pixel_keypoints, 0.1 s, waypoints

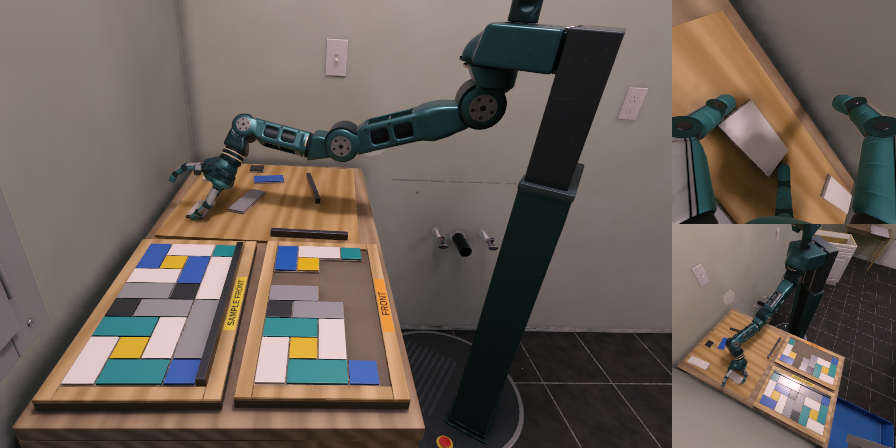R -396 -76 1146, -75 54 38, -25 -76 59, 124, tips 0 -71 153, 61 35 152, -61 35 153. Base. Camera 565, 6 -87 -49

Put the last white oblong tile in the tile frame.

R387423503359485509358438496t500514500i490495500m511494500 B500500500
